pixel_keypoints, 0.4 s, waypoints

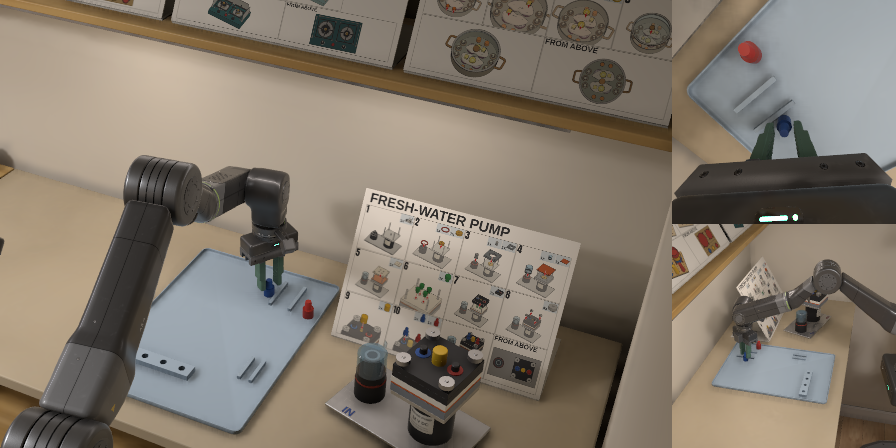R -138 118 1931, -4 83 56, -83 28 -47, 27. Base. Camera 1219, 4 -83 -56

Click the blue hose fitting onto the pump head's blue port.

R433513500438581497429586504 B500500500
